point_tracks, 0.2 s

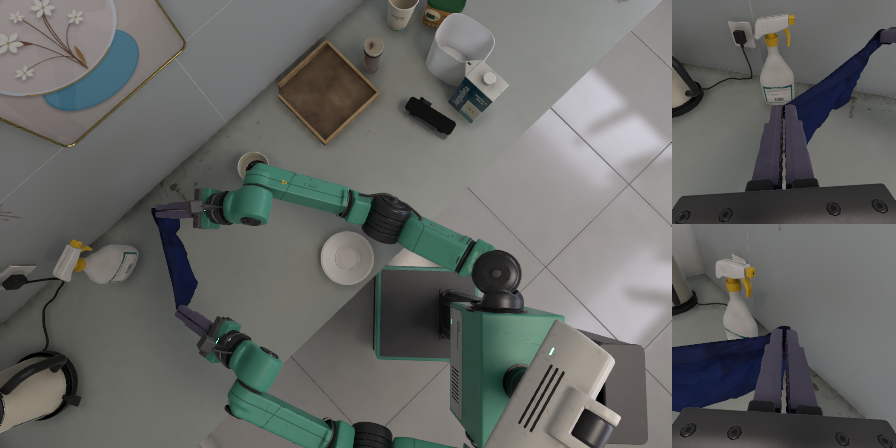R -377 -28 877, -94 3 35, 1 -100 10, 3. L -327 190 861, -81 -35 46, 43 -90 7, 2. Camera 1148, 0 -9 -100
0: (207.3, 208.0, 0.835)
1: (161.3, 215.5, 0.876)
2: (161.8, 204.8, 0.878)
10: (220.3, 338.9, 0.806)
11: (184.5, 306.9, 0.862)
12: (179.7, 316.5, 0.861)

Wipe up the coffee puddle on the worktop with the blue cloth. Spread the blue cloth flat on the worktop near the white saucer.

0: (207.6, 207.7, 0.838)
1: (161.8, 215.1, 0.878)
2: (162.3, 204.2, 0.880)
10: (220.7, 338.9, 0.807)
11: (185.2, 306.7, 0.864)
12: (180.1, 316.8, 0.862)
